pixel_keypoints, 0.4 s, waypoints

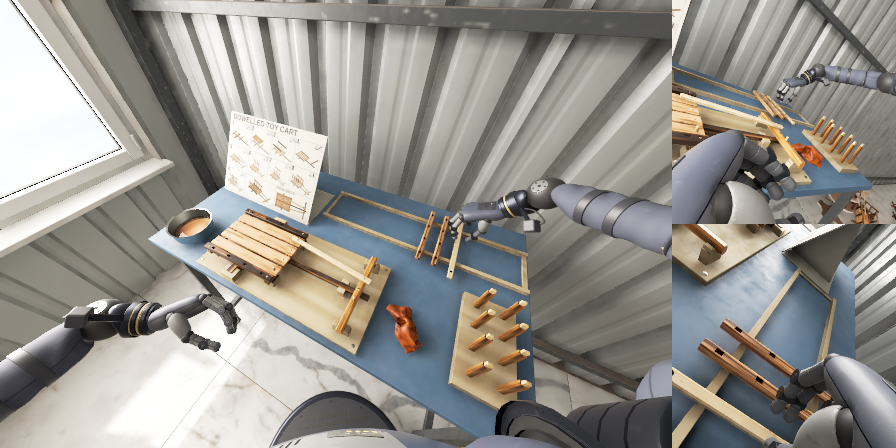R 384 37 680, 0 69 73, -88 -35 33, 21, tips 15 29 124, 23 64 125, 6 65 125, -10 40 66, -22 39 59. L -222 218 435, 80 59 -11, -57 69 -44, 20, tips 15 -29 124, 21 -64 126, 4 -64 125, -12 -65 122, -28 -67 110. Base. Camera 580, 0 -69 -73

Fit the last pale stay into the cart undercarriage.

R641477512628522513617517508t499500500i500499500m500500500r500499500l500501499 L342607501376681498395650504t500501501i500501500m500500500l500500500 B500500500
